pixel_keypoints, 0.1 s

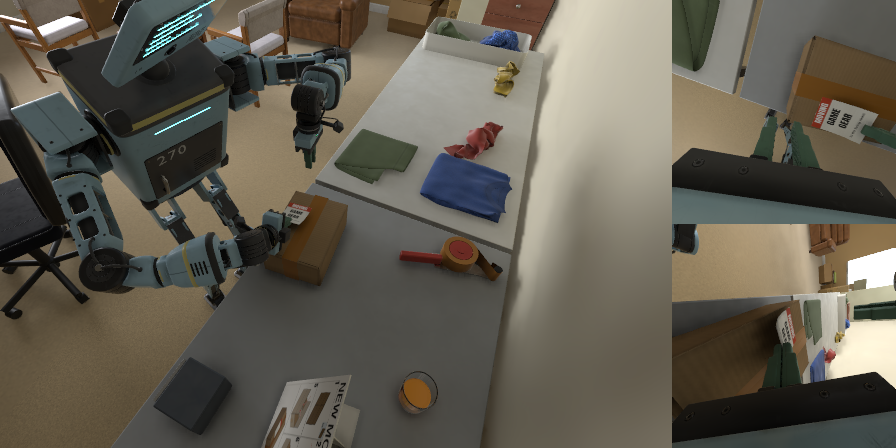R -146 -8 979, 27 -31 91, 17 -92 -36, 0. L -80 -196 1027, -2 63 77, -30 74 -61, 21. Base. Camera 905, 3 -63 -78

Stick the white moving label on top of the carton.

R432522511450506509451497509 L472357500 B500500500
